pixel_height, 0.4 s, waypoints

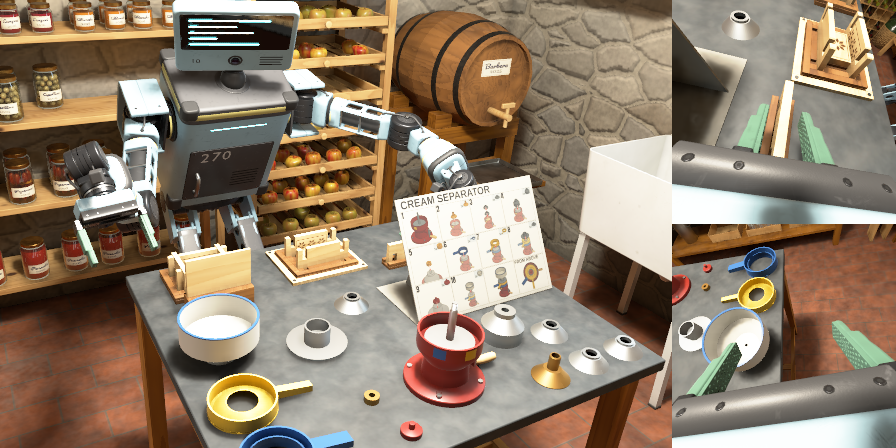R -386 644 1140, 47 65 -60, -79 0 -62, 110. L 236 815 1588, -71 59 -39, -48 0 88, 36. Base. Camera 892, 2 44 90, 100 -5 0

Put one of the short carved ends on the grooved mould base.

R123250249500500500500 L403243060500500499494 B500500500
